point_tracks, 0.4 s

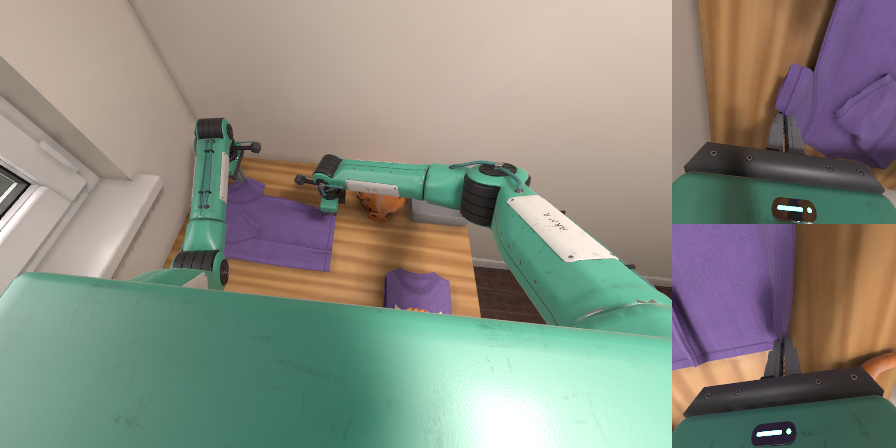R -15 -43 866, 1 43 90, 10 -90 43, 4. L -320 -153 880, 0 43 90, -10 90 -43, 4. Base. Head 6 60. Camera 765, 0 -50 -87
0: (329.4, 190.1, 0.758)
1: (330.0, 213.1, 0.861)
2: (330.7, 206.8, 0.871)
10: (226.3, 153.7, 0.772)
11: (238.9, 180.5, 0.875)
12: (240.6, 174.6, 0.886)
base: (0.000, 0.000, 0.000)
head: (0.103, 1.046)

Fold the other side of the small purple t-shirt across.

0: (328.6, 194.7, 0.742)
1: (329.7, 213.9, 0.851)
2: (330.3, 208.3, 0.858)
10: (218.9, 159.1, 0.732)
11: (233.9, 183.8, 0.841)
12: (235.7, 176.8, 0.849)
